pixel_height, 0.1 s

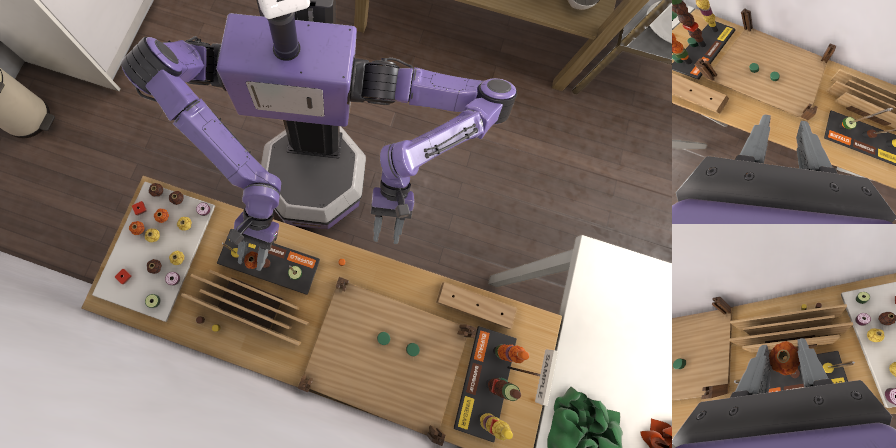R -214 1068 156, -23 74 -63, -94 0 34, 39. L 121 1054 216, -8 74 -67, -99 0 12, 39. Base. Camera 1303, 0 97 23, 100 0 0

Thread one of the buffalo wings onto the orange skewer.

R278263228500500500496 L385235249500500500500 B500500500
